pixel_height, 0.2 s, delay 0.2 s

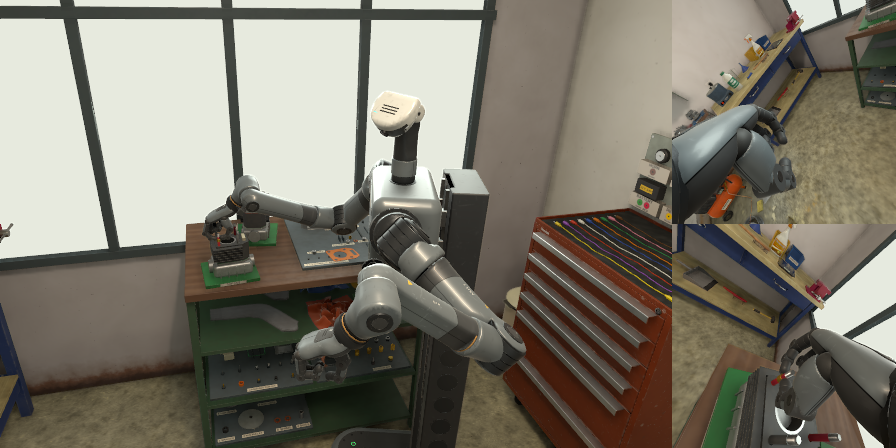R -392 801 1549, -4 100 3, -100 -5 3, 0, tips 16 33 107, 25 55 108, 6 45 63, -14 43 56. L -19 673 738, 0 100 0, 97 0 -25, 10, tips 18 -28 107, 26 -65 109, 6 -44 75, -13 -40 67. Camera 957, 1 43 90, 100 -2 0

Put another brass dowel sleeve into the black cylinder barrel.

R218245130500500499500t504515493i499486492m500500500r500500500 L318377284500500500501t500500500i500500500m500500500r500500500
